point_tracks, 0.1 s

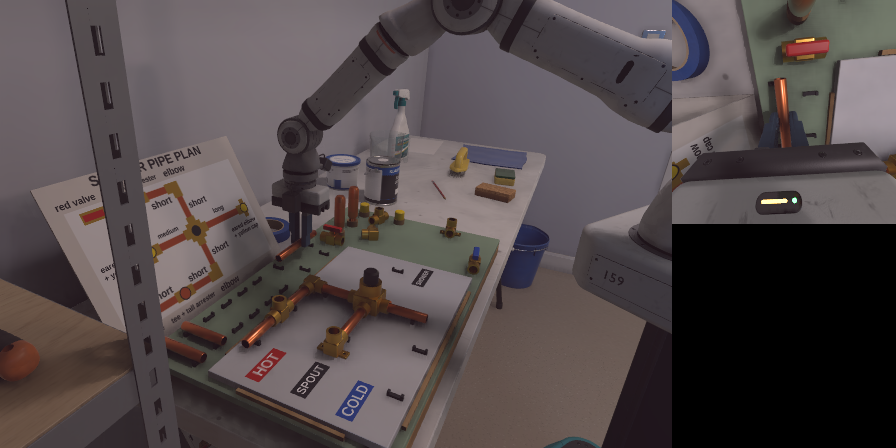R -75 32 987, -3 92 40, 89 21 -41, 15. Base. Camera 509, 3 -91 -40
0: (299.5, 184.2, 0.938)
1: (292.6, 236.4, 0.994)
2: (306.7, 240.0, 0.979)
base: (0.000, 0.000, 0.000)

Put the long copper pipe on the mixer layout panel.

0: (318.7, 179.7, 0.913)
1: (313.6, 234.3, 0.965)
2: (322.2, 236.4, 0.957)
